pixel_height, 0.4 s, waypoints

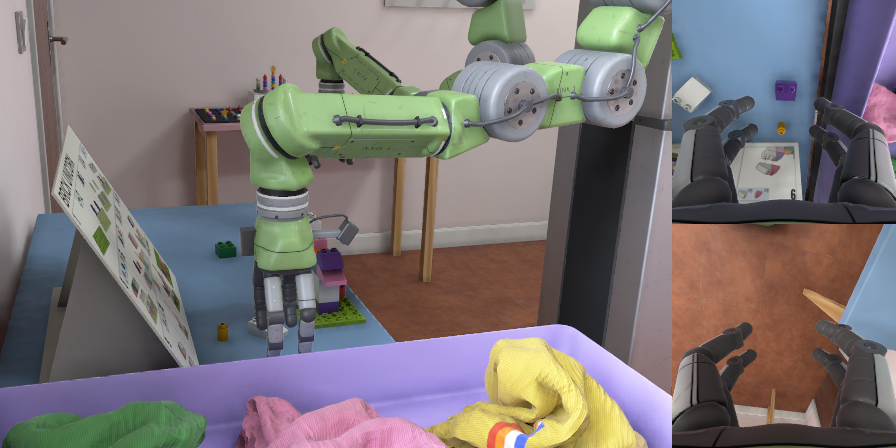R -5 360 1708, 0 100 0, -86 0 -50, 70, tips 18 -43 147, 18 44 147, -18 43 147, -18 -43 146. L -55 389 828, 1 100 1, 25 1 -97, 66, tips 19 41 147, 18 -41 147, -18 -40 147, -18 40 147. Base. Camera 460, 1 29 96, 100 -3 0

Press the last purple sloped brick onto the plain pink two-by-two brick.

R329159100500500500499t500500500i500500500r500500500 L281349049499500501499t500500500i500500500m500500500r500500500 B500500500
